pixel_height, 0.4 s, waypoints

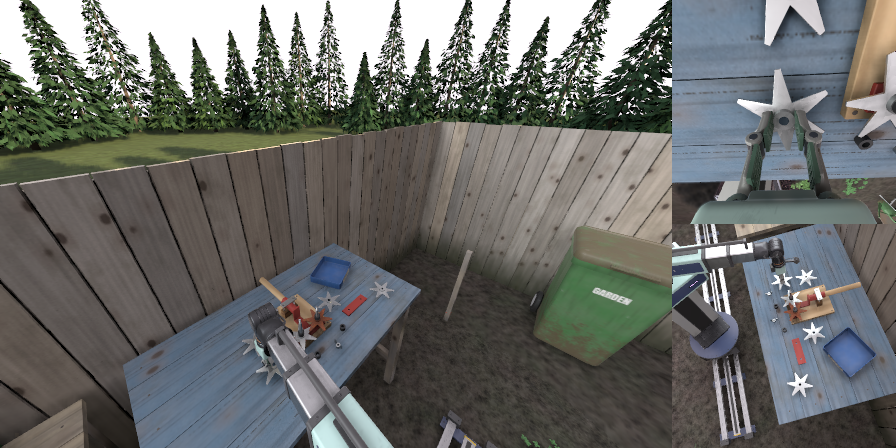R -214 792 446, 0 100 0, 69 0 72, 27. Base. Camera 839, 0 48 88, 100 0 0

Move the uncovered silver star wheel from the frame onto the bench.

R273366026500500500473 B500500500
